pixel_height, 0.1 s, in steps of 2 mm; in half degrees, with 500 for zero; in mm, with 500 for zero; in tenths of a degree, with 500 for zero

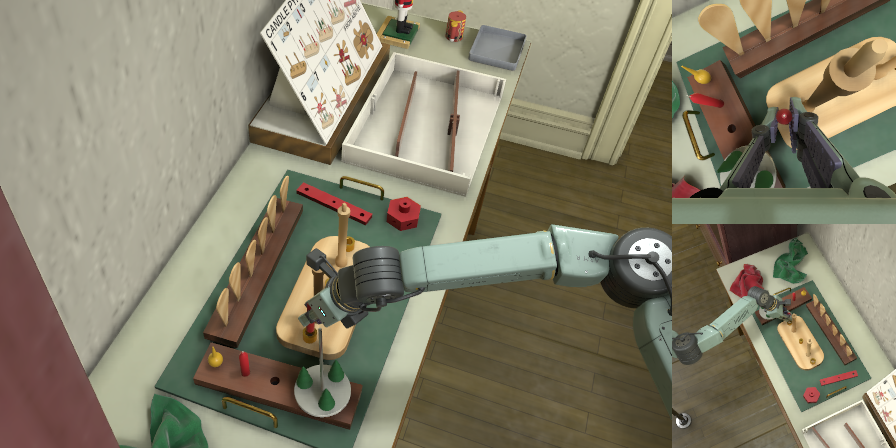R -14 1023 702, -39 87 31, 70 6 71, 13. Base. Camera 1910, 2 75 66, 100 -3 0

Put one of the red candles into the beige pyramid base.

R311314443501500499487 B500500500
